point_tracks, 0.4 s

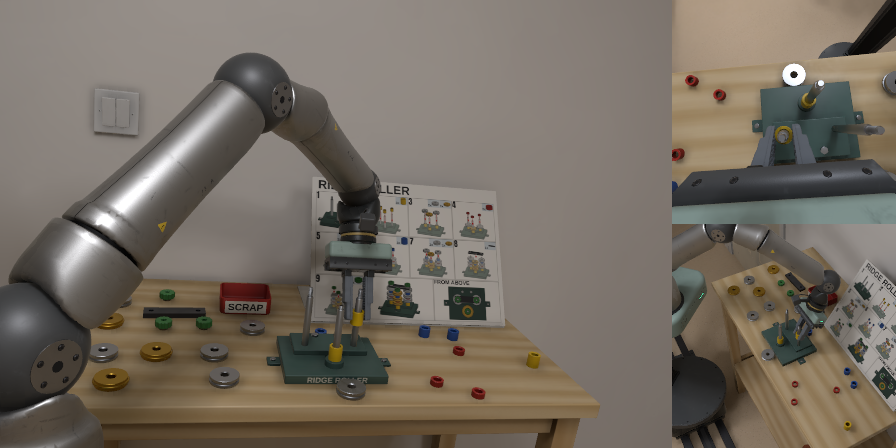R 37 154 1000, -2 98 -19, -98 -6 -21, 21. Base. Camera 1319, 12 -96 -25
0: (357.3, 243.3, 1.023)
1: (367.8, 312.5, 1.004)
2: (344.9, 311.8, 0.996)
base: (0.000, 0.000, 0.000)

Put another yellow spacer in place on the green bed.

0: (354.3, 264.6, 1.032)
1: (361.8, 333.4, 1.013)
2: (345.1, 333.1, 1.007)
